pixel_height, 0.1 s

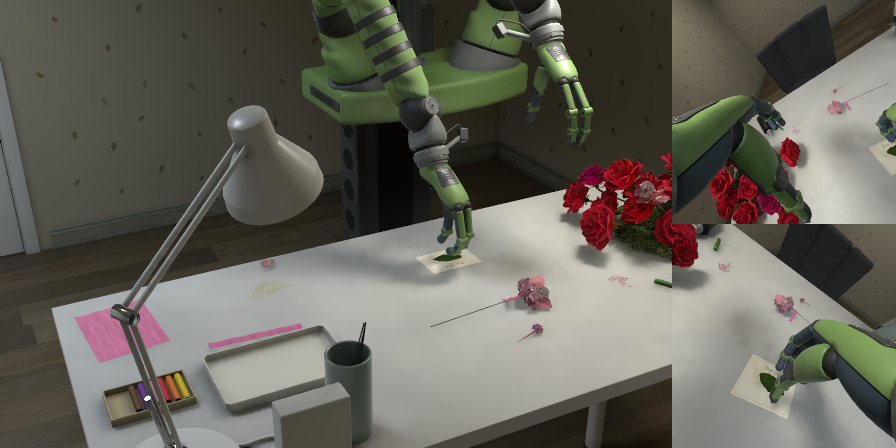R 187 733 1436, -4 99 10, 40 10 -91, 29, tips 14 19 147, 23 63 143, 6 63 144. L 385 536 1507, 0 100 0, -40 0 91, 118, tips 15 27 141, 23 -110 144, 6 -110 144. Camera 776, -2 43 90, 100 4 0

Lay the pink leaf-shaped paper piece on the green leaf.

R428227072500491500501t500500500i500500500m500500500 L551126239500500500500
